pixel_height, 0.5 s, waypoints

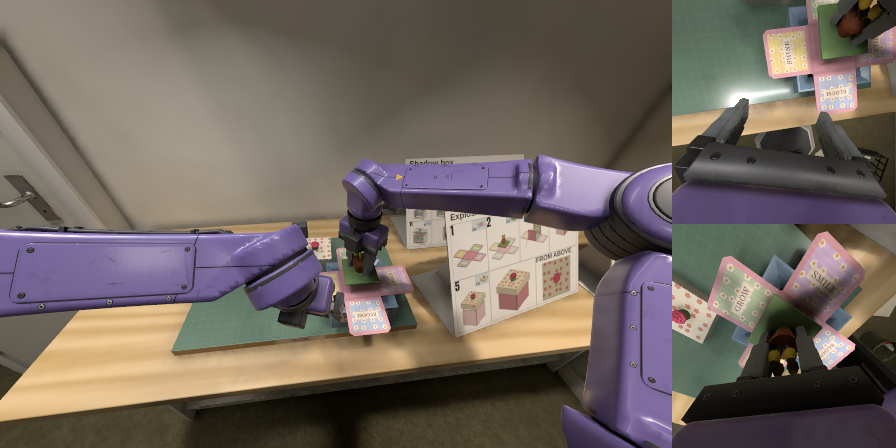R 57 399 367, 0 100 1, 78 0 -63, 34. L -46 371 238, 7 93 36, 98 0 -20, 94. Base. Camera 538, 0 60 80, 100 0 0

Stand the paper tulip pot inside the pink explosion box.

R359269129499500500497 L281309176496515501500 B500500500
